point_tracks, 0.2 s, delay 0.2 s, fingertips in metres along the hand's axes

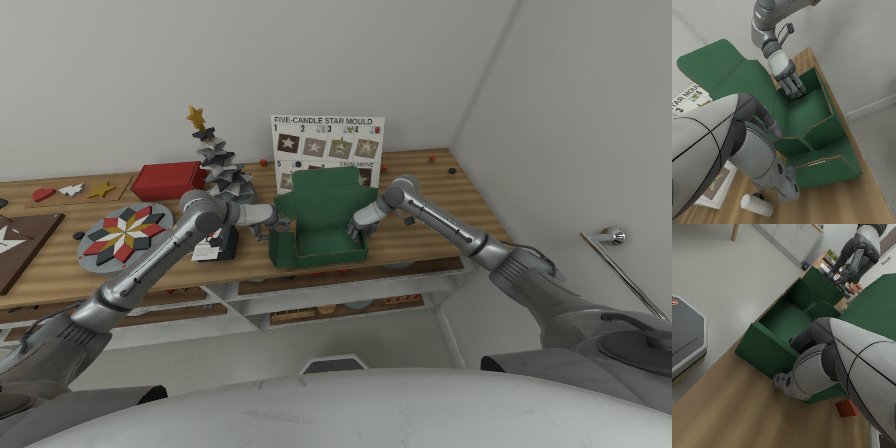R 94 48 789, 0 59 80, -98 15 -11, 4, tips 18 45 133, 25 65 134, 7 65 133, -10 64 130. L -188 32 711, 19 52 83, -90 42 -5, 27, tips 14 -19 124, 17 -78 123, 6 -47 79, -11 -44 70. Base. Head -4 53. Camera 692, 0 -59 -80
0: (365.3, 215.6, 0.692)
1: (364.9, 236.2, 0.790)
2: (358.4, 237.3, 0.788)
3 thumb: (0.018, 0.045, 0.133)
4 index: (0.025, 0.065, 0.134)
5 middle: (0.007, 0.065, 0.133)
6 ring: (-0.010, 0.064, 0.130)
10: (257.7, 212.1, 0.611)
11: (269.0, 236.3, 0.710)
12: (282.7, 230.0, 0.712)
13 thumb: (0.014, -0.019, 0.124)
14 index: (0.017, -0.078, 0.123)
15 middle: (0.006, -0.047, 0.079)
16 ring: (-0.011, -0.044, 0.070)
base: (0.000, 0.000, 0.000)
head: (-0.076, 0.932)

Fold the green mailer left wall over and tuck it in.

0: (365.0, 215.8, 0.693)
1: (364.1, 236.5, 0.790)
2: (358.6, 237.4, 0.788)
3 thumb: (0.011, 0.074, 0.118)
4 index: (0.023, 0.051, 0.128)
5 middle: (0.006, 0.056, 0.129)
6 ring: (-0.010, 0.060, 0.129)
10: (278.2, 204.8, 0.594)
11: (290.2, 229.2, 0.695)
12: (301.3, 223.6, 0.695)
13 thumb: (0.014, -0.025, 0.121)
14 index: (0.017, -0.074, 0.122)
15 middle: (0.006, -0.047, 0.076)
16 ring: (-0.011, -0.044, 0.067)
head: (-0.074, 0.931)
